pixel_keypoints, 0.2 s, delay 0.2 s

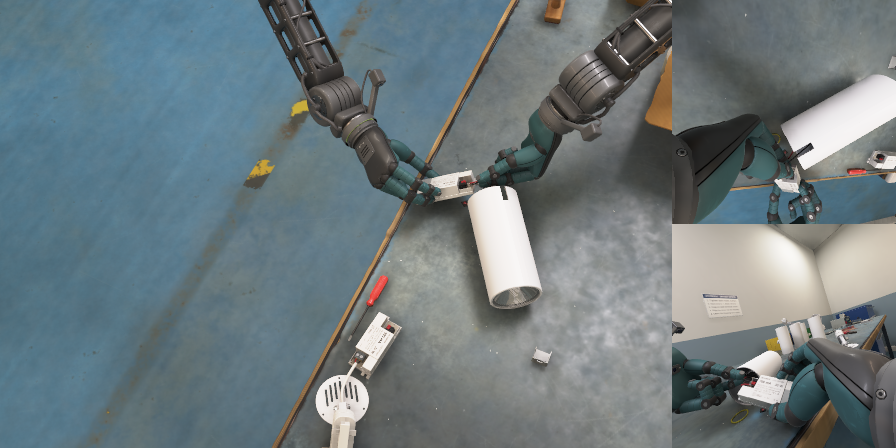R 155 -63 1534, 86 48 18, -16 59 -79, 34, tips 16 21 124, 24 70 125, 7 70 125, -10 44 56. L 240 -71 1499, -91 40 11, -31 -48 -82, 0, tips 15 -42 125, 17 -52 126, 7 -44 68, -10 -41 61. Base. Camera 1352, -8 -49 -87

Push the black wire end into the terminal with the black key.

R531387500595432496592451504t504538486i498480494m499482493 L714387502t500493497i501508497m500500500r500500500 B500500500
